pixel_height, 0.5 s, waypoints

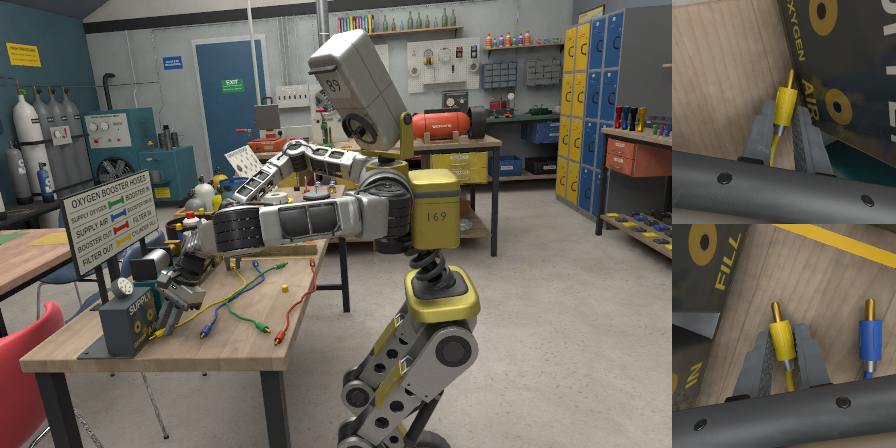R -362 505 1390, -17 93 33, 89 0 46, 21. L -433 499 982, -46 88 -14, -78 -33 53, 18. Base. Camera 520, -2 27 96, 100 7 0

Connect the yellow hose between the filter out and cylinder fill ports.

R232264015500500500479 L164326022500500500482 B500500500
